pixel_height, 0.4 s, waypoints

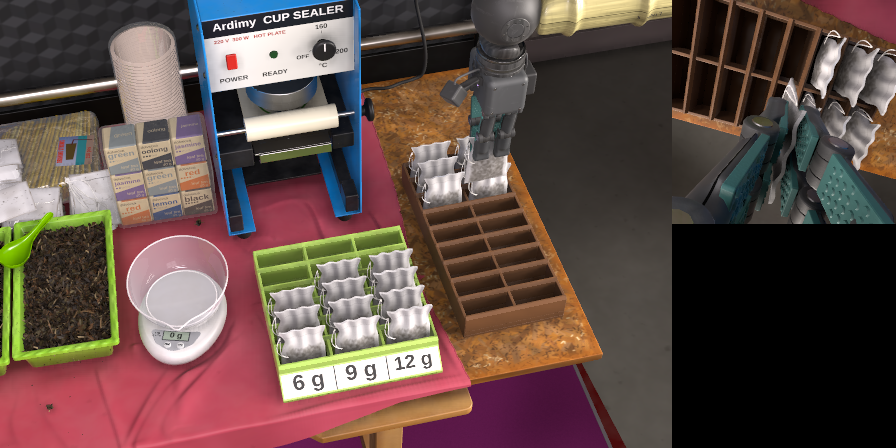R 191 1092 1126, -1 100 1, -23 -1 97, 8. Base. Camera 1274, -2 74 67, 100 2 0

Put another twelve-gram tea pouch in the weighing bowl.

R392168186500512499498 B500500500
